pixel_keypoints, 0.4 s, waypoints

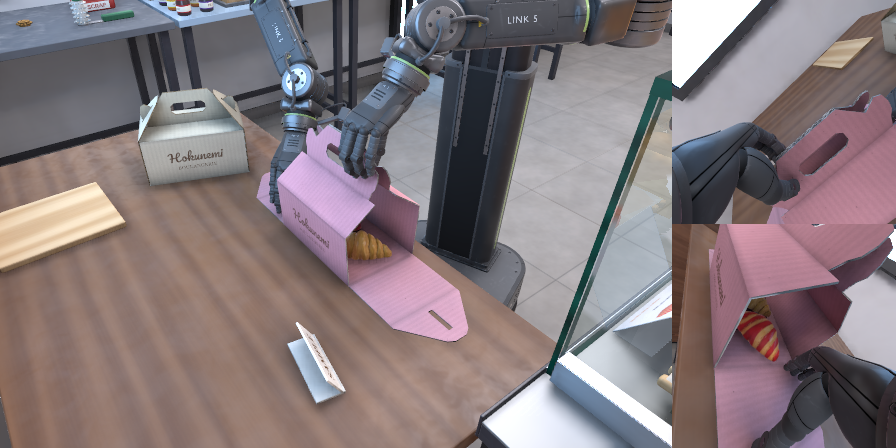R -67 -52 953, 0 82 57, -24 55 -80, 81, tips 13 -10 102, 18 88 105, 3 90 105, -11 90 102, -24 87 86. L 42 -89 735, 1 80 60, 82 -35 46, 25, tips 12 -24 104, 18 -61 106, 3 -63 106, -11 -57 103, -24 -58 93. Base. Camera 539, -1 -80 -60

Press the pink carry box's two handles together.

R460369502470437499456476507t500511503i500496501m500493501r500495500l500497502 L530288499535404495520412505t498492499i500508499m500509499r501510498l500504498 B500500500
